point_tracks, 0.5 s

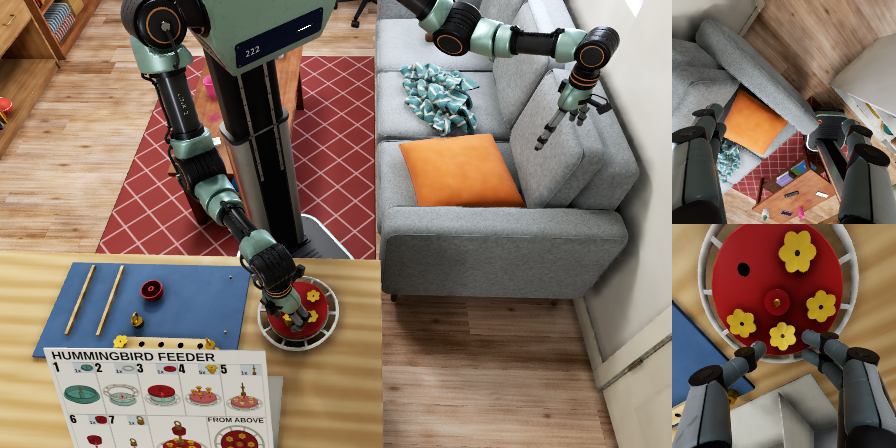R -116 222 1124, 3 60 80, 86 39 -32, 39, tips 0 -28 145, 12 27 146, -12 28 146. L 559 -232 1196, 3 59 80, -79 51 -35, 126, tips 0 75 145, 12 -74 147, -12 -74 147. Base. Camera 1111, -3 -60 -80
0: (279.3, 292.9, 1.028)
1: (275.5, 311.7, 1.134)
2: (296.1, 323.0, 1.115)
3: (0.000, -0.028, 0.145)
4: (0.012, 0.027, 0.146)
5: (-0.012, 0.028, 0.146)
10: (576.0, 91.4, 1.099)
11: (539.3, 143.5, 1.171)
12: (575.8, 117.8, 1.221)
13: (0.000, 0.075, 0.145)
14: (0.012, -0.074, 0.147)
15: (-0.012, -0.074, 0.147)
base: (0.000, 0.000, 0.000)

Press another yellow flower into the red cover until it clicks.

0: (279.7, 292.6, 1.026)
1: (275.6, 311.3, 1.132)
2: (296.7, 322.8, 1.113)
3: (0.000, -0.029, 0.146)
10: (576.1, 91.5, 1.099)
11: (539.4, 143.6, 1.170)
12: (575.9, 117.9, 1.221)
